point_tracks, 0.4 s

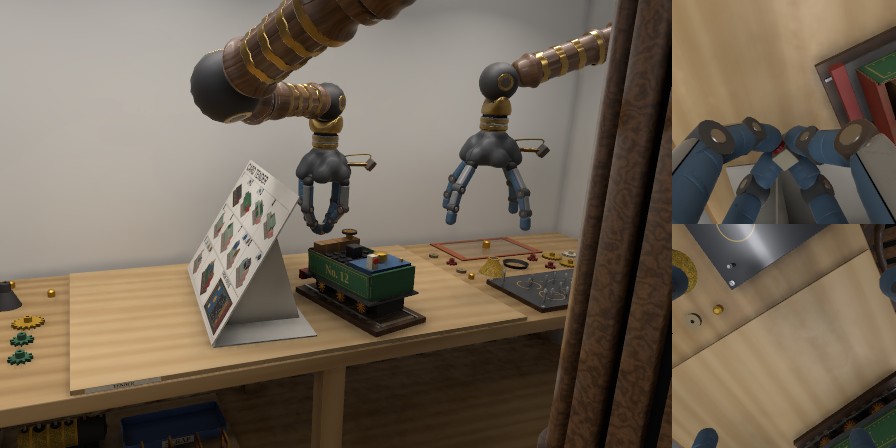R 331 -27 1289, -5 97 25, -79 12 -60, 195, tips 0 -107 179, 107 0 179, 0 107 179, -107 0 179. L -34 1 1346, -5 96 26, 83 19 -53, 11, tips 0 15 178, 16 0 179, -1 -15 179, -17 1 178. Base. Camera 479, 5 -97 -25
0: (489.0, 157.4, 1.259)
1: (512.3, 206.0, 1.353)
2: (450.5, 216.2, 1.225)
3: (0.000, -0.107, 0.179)
4: (0.107, 0.000, 0.179)
5: (0.000, 0.107, 0.179)
6: (-0.107, 0.000, 0.179)
10: (322.7, 172.9, 1.314)
11: (325.8, 224.9, 1.337)
12: (314.9, 222.4, 1.354)
13: (0.000, 0.015, 0.178)
14: (0.016, 0.000, 0.179)
15: (-0.001, -0.015, 0.179)
16: (-0.017, 0.001, 0.178)
base: (0.000, 0.000, 0.000)

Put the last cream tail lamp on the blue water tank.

0: (489.0, 157.5, 1.259)
1: (512.3, 206.0, 1.353)
2: (450.5, 216.3, 1.225)
3: (0.000, -0.108, 0.178)
10: (336.6, 159.0, 1.268)
11: (337.2, 212.9, 1.293)
12: (330.7, 211.1, 1.306)
13: (0.000, 0.008, 0.174)
14: (0.004, 0.001, 0.172)
15: (0.000, -0.004, 0.173)
16: (-0.005, 0.000, 0.172)
